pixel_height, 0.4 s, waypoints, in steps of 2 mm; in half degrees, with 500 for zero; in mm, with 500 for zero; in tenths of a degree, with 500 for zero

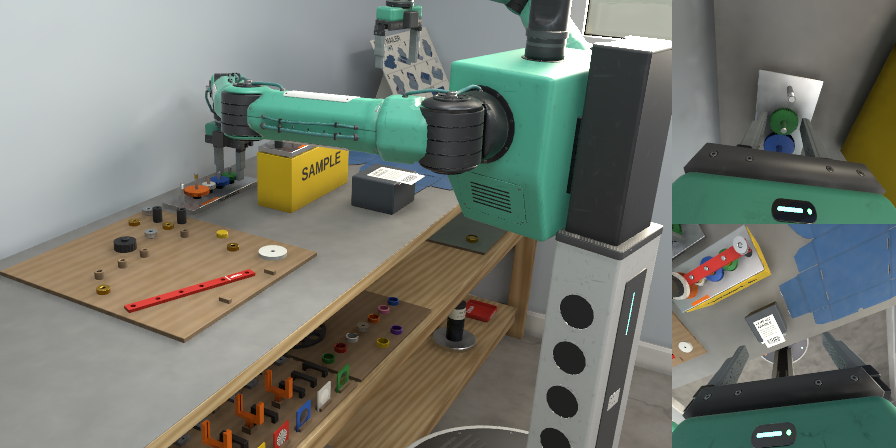R 150 311 1778, 0 100 0, 69 0 72, 110. L -243 596 1775, 0 100 1, 87 0 -49, 49. Base. Camera 1496, 1 38 93, 100 -3 0

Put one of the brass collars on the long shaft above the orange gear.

R396059592 L223157472 B500500500
